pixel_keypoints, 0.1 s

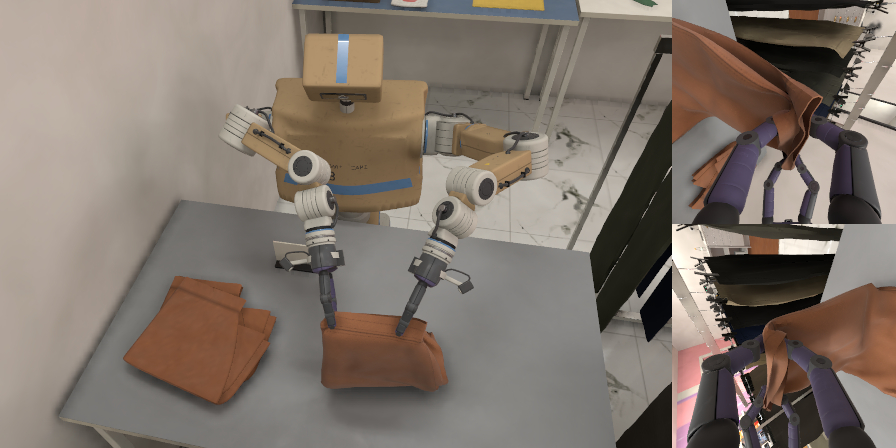R -6 188 1016, 16 97 -17, 12 16 98, 1, tips 0 -25 146, 0 -7 143. L 124 197 993, -45 89 -8, -13 -16 -98, 1, tips 0 26 146, 0 8 142. Base. Camera 1177, -4 -67 -74

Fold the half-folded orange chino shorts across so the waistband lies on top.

R484572508492663511494662505t500526488i500472477 L588588511562672513562672507t500474490i500528478 B500500500
